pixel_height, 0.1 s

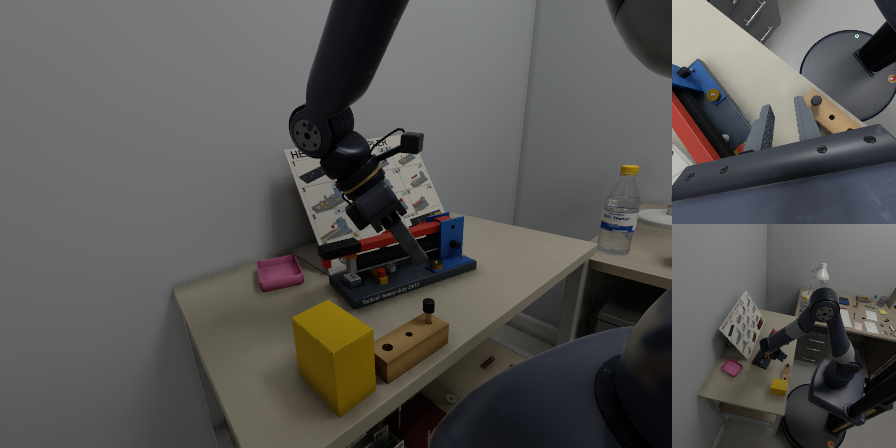R 102 192 429, 55 84 -4, -1 -4 -100, 28. Camera 318, -2 31 95, 100 8 0

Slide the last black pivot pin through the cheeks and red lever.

R425268116502515479500
